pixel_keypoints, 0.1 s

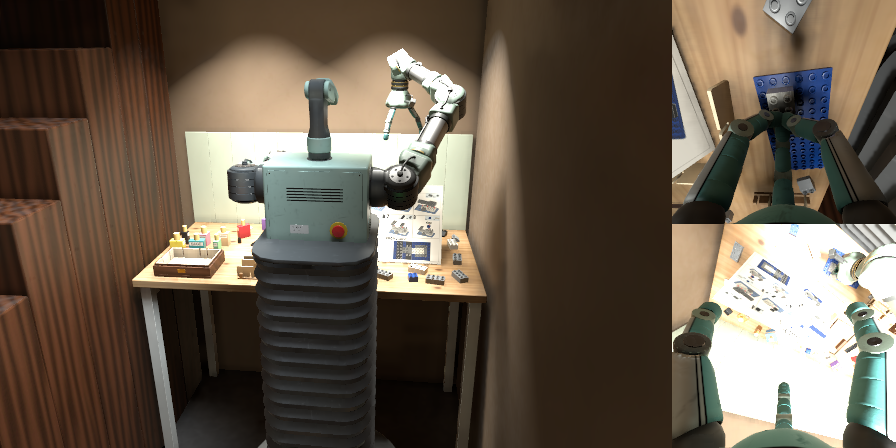R 222 -324 1838, 1 94 35, -99 -3 13, 142, tips 0 -82 147, 71 41 147, -71 41 147. L 47 144 1845, 2 93 35, 42 31 -85, 0, tips 0 3 145, 5 -4 146, -5 -5 145. Base. Camera 810, -1 -94 -34

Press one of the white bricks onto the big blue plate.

R562312502584363502538363501 L511512501515563491508554510t500473480i467521468m531520471 B500500500
